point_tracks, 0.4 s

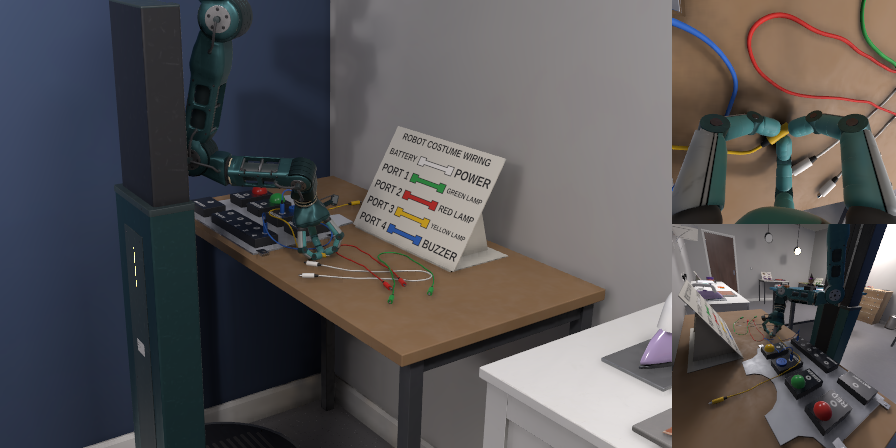R -30 83 2275, 30 93 23, 23 17 -96, 12, tips 0 -14 136, 13 7 135, -12 7 136. Base. Camera 825, 0 -94 -33
0: (308.5, 211.8, 2.247)
1: (321.7, 254.6, 2.291)
2: (324.4, 257.2, 2.260)
3: (0.000, -0.014, 0.136)
4: (0.013, 0.007, 0.135)
5: (-0.012, 0.007, 0.136)
base: (0.000, 0.000, 0.000)

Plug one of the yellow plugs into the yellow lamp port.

0: (307.1, 201.0, 2.249)
1: (319.6, 244.7, 2.287)
2: (321.6, 246.2, 2.268)
3: (0.000, -0.011, 0.134)
4: (0.010, 0.005, 0.134)
5: (-0.007, 0.004, 0.133)
